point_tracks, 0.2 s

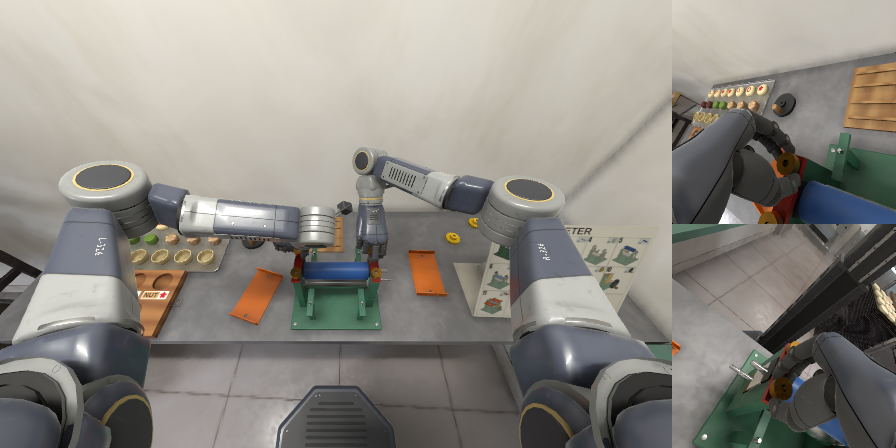R 105 72 617, 0 67 75, 5 74 -67, 21, tips 14 29 124, 24 64 126, 6 65 125, -10 40 66, -22 40 59. L -102 73 615, -1 66 75, 68 55 -48, 21, tips 15 -29 124, 24 -65 126, 6 -64 126, -10 -40 66, -21 -39 59. Base. Head 0 48. Camera 1527, 0 -67 -75
0: (379.3, 219.4, 0.527)
1: (371.9, 243.1, 0.630)
2: (374.2, 255.2, 0.603)
3: (0.014, 0.029, 0.124)
4: (0.024, 0.064, 0.126)
5: (0.006, 0.065, 0.125)
6: (-0.010, 0.040, 0.066)
7: (-0.022, 0.040, 0.059)
10: (291.8, 220.1, 0.525)
11: (302.3, 254.1, 0.605)
12: (293.5, 245.1, 0.625)
13: (0.015, -0.029, 0.124)
14: (0.024, -0.065, 0.126)
15: (0.006, -0.064, 0.126)
16: (-0.010, -0.040, 0.066)
17: (-0.021, -0.039, 0.059)
base: (0.000, 0.000, 0.000)
head: (0.002, 0.839)

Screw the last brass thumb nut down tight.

0: (379.5, 219.4, 0.527)
1: (373.8, 245.2, 0.625)
2: (372.7, 252.4, 0.609)
3: (0.018, 0.055, 0.114)
4: (0.021, 0.049, 0.121)
5: (0.005, 0.052, 0.120)
6: (-0.010, 0.040, 0.063)
7: (-0.021, 0.041, 0.056)
10: (291.6, 220.0, 0.525)
11: (299.2, 252.6, 0.608)
12: (296.2, 246.3, 0.622)
13: (0.018, -0.057, 0.113)
14: (0.021, -0.049, 0.120)
15: (0.005, -0.048, 0.119)
16: (-0.010, -0.040, 0.063)
17: (-0.020, -0.039, 0.056)
